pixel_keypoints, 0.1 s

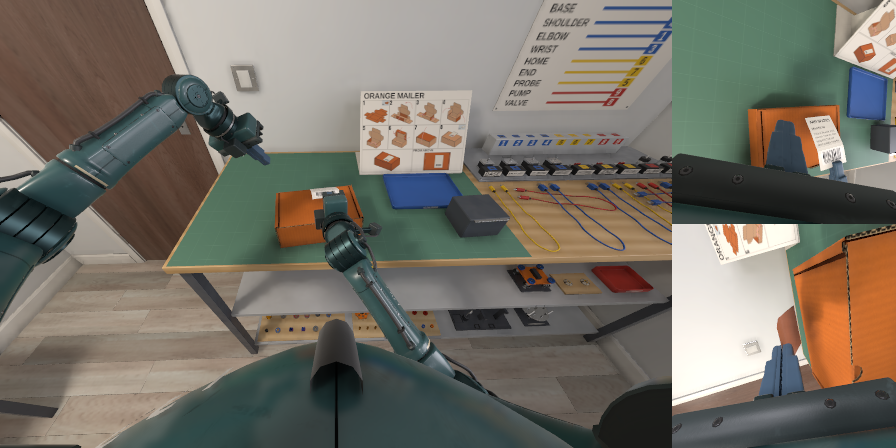R -19 -68 576, -17 -56 81, 2 82 57, 0. L -186 -168 583, 38 30 88, 92 -19 -34, 0. Base. Head 0 45. Camera 1354, 0 -71 -71

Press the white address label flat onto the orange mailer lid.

R498498501490452497491466504 L391356500432401498424405502 B500500500
